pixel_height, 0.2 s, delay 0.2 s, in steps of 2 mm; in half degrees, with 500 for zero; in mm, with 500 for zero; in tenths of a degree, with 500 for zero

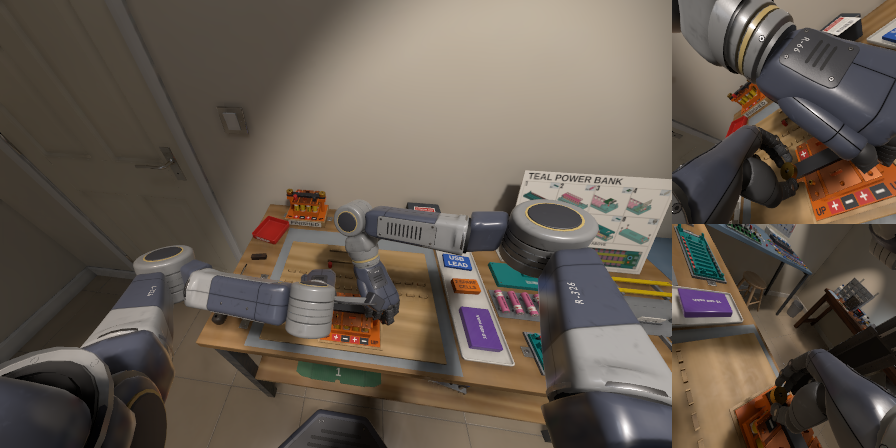R 104 518 249, 1 100 0, 45 0 -90, 22, tips 15 28 124, 24 65 126, 6 64 126, -10 40 66, -22 39 60. L -21 519 265, 0 100 0, 0 0 -100, 22, tips 15 -29 125, 24 -65 125, 6 -66 125, -10 -41 66, -21 -39 60. Base. Camera 1463, 0 69 72, 100 0 0

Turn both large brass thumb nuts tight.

R378307472500540500481t501512497i499493498m500493497r500501498l501500498 L326301472500537500480t501480493i499510497m500509497r500500497l500500497 B500500500
